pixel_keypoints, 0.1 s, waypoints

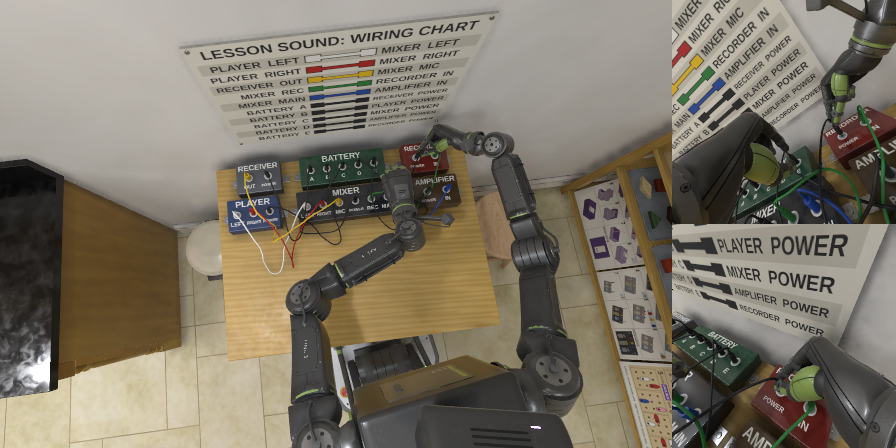R 260 -221 1113, -57 39 72, -37 -91 20, 0, tips 15 38 126, 16 52 126, 6 45 66, -10 42 59, -22 41 53. L 172 -130 1045, -6 -28 96, 11 95 29, 6, tips 15 -32 124, 16 -62 125, 7 -43 75, -10 -40 66, -21 -39 60. Base. Camera 1965, 0 -21 -98

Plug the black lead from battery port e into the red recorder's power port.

R615355505585394505582385505t501512496i502490497m500500500r500499499l500500500 L569442500559439501559421499t500500500i499499500m500500500r500500500l500500500 B500500500
